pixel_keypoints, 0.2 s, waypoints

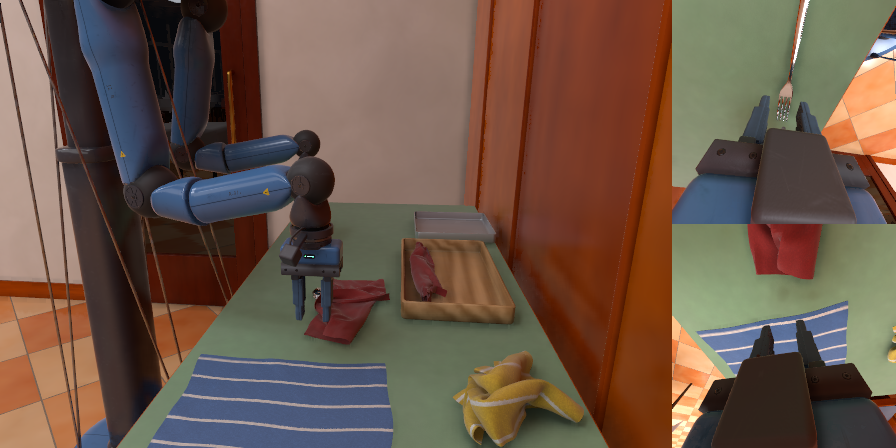R -38 147 822, 1 96 29, 99 3 -13, 34. L -77 1 1365, 1 96 30, -100 -2 10, 40. Base. Camera 468, -1 -96 -29

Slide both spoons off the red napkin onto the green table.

R475528500 L472440474460505473485504475 B500500500
